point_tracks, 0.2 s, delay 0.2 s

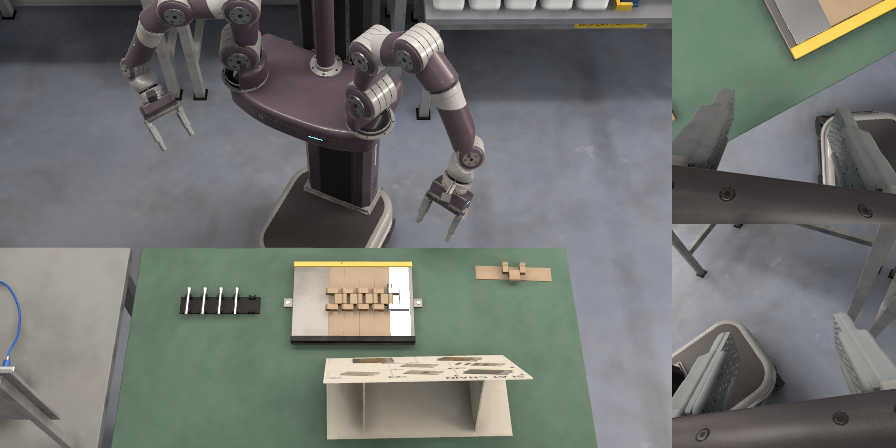R -444 -237 2181, 45 86 22, -81 50 -29, 77. L 245 6 1934, -29 77 57, -79 -53 32, 77. Base. Camera 1775, -2 -51 -86
0: (153.8, 99.3, 2.155)
1: (190.6, 129.8, 2.195)
2: (160.3, 146.2, 2.167)
10: (452.6, 186.6, 1.866)
11: (418.3, 215.0, 1.949)
12: (450.6, 235.9, 1.918)
base: (0.000, 0.000, 0.000)

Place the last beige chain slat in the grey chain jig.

0: (153.9, 99.4, 2.155)
1: (190.7, 129.9, 2.195)
2: (160.4, 146.3, 2.167)
10: (486.0, 193.7, 1.870)
11: (453.2, 230.8, 1.934)
12: (491.1, 243.4, 1.914)
